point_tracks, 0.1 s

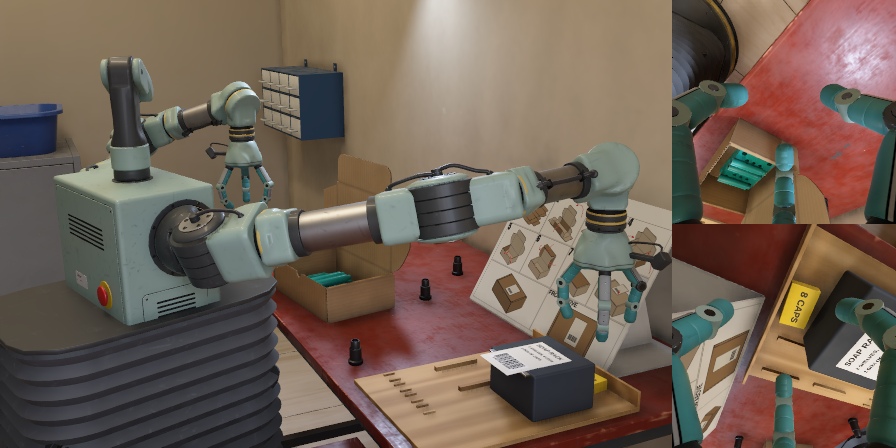R 419 150 1243, 3 96 26, -96 10 -25, 93, tips 0 -54 147, 47 28 147, -47 27 147. L -214 -52 1864, 3 96 26, -9 -26 96, 67, tips 0 41 144, 36 -20 144, -36 -20 144. Base. Camera 604, -3 -96 -26
0: (603.4, 245.4, 1.212)
1: (629.7, 313.3, 1.257)
2: (567.2, 322.3, 1.229)
3: (0.000, -0.054, 0.147)
4: (0.047, 0.028, 0.147)
5: (-0.047, 0.027, 0.147)
10: (242.1, 151.4, 1.833)
11: (245.5, 197.0, 1.906)
12: (244.9, 205.5, 1.822)
13: (0.000, 0.041, 0.144)
14: (0.036, -0.020, 0.144)
15: (-0.036, -0.020, 0.144)
base: (0.000, 0.000, 0.000)

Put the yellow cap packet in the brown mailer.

0: (603.1, 262.7, 1.218)
1: (628.5, 329.7, 1.263)
2: (568.1, 338.8, 1.236)
3: (0.000, -0.051, 0.147)
4: (0.043, 0.025, 0.147)
5: (-0.042, 0.025, 0.146)
10: (242.1, 151.4, 1.832)
11: (245.5, 197.0, 1.906)
12: (244.9, 205.5, 1.822)
